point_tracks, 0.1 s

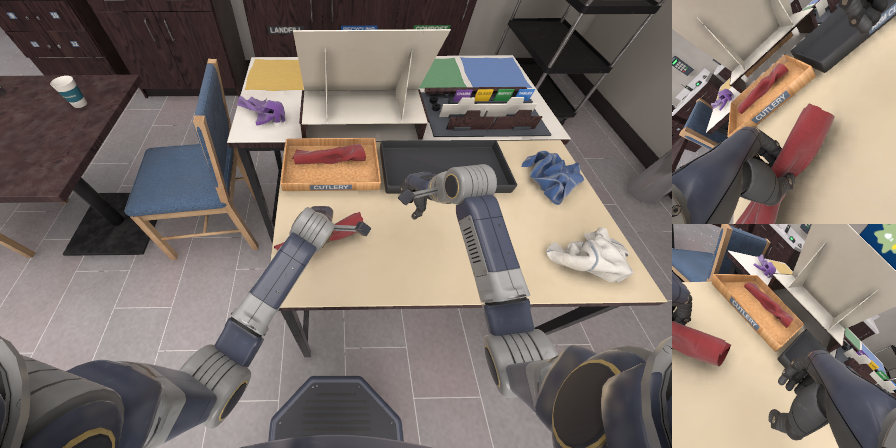R 193 -44 750, 0 56 83, -25 -80 54, 36, tips 15 22 124, 21 72 125, 4 72 126, -12 73 122, -28 75 109. L -28 32 791, 0 56 83, -1 83 -56, 2, tips 16 -39 123, 21 -56 124, 4 -56 124, -13 -55 122, -28 -55 110. Base. Head 0 56. Camera 707, 0 -56 -83
0: (421.6, 173.6, 0.650)
1: (414.2, 214.6, 0.735)
2: (405.7, 197.9, 0.765)
3: (0.015, 0.022, 0.124)
4: (0.021, 0.072, 0.125)
5: (0.004, 0.072, 0.126)
6: (-0.012, 0.073, 0.122)
7: (-0.028, 0.075, 0.109)
10: (323.1, 208.4, 0.691)
11: (324.7, 238.3, 0.784)
12: (325.0, 231.3, 0.797)
13: (0.016, -0.039, 0.123)
14: (0.021, -0.056, 0.124)
15: (0.004, -0.056, 0.124)
16: (-0.013, -0.055, 0.122)
17: (-0.028, -0.055, 0.110)
base: (0.000, 0.000, 0.000)
head: (0.000, 0.979)

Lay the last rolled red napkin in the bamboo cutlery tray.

0: (421.5, 173.6, 0.650)
1: (414.1, 214.5, 0.735)
2: (405.7, 197.9, 0.765)
6: (-0.012, 0.072, 0.122)
7: (-0.028, 0.074, 0.109)
10: (323.2, 204.2, 0.686)
11: (324.8, 235.0, 0.778)
12: (325.0, 228.8, 0.790)
13: (0.016, -0.046, 0.120)
14: (0.021, -0.050, 0.123)
15: (0.004, -0.054, 0.124)
16: (-0.013, -0.052, 0.121)
17: (-0.028, -0.054, 0.110)
